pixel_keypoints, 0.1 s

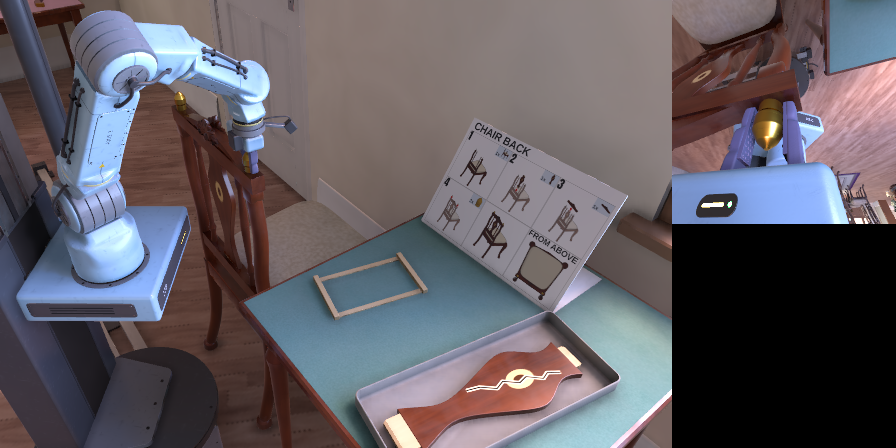R -185 -127 1227, 0 79 62, 54 52 -66, 29. Base. Camera 1645, 0 -78 -62

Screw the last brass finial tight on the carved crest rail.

R410340499414410492417417506 B500500500
